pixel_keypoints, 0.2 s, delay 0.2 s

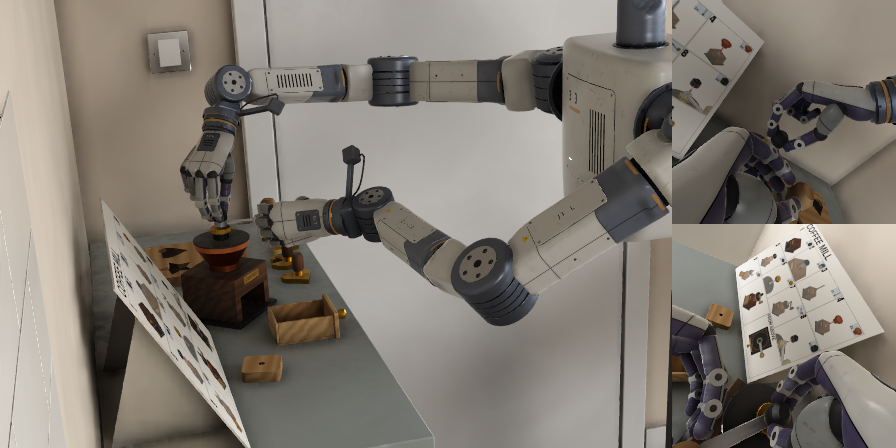R -203 -21 1888, 7 94 32, -38 32 -87, 16, tips 14 31 124, 23 63 125, 6 62 125, -10 40 62, -21 39 56. L -112 -26 1905, -44 -8 89, 89 -20 42, 12, tips 15 -33 124, 21 -60 126, 4 -60 125, -12 -61 122, -27 -63 109. Camera 747, -6 -95 -31

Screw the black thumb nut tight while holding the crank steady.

R377380500389478493377481505t503516495i499492498m500492497r500500496l500500497 L463484500443474499428479500t500499500i500499500m500500499l500500500
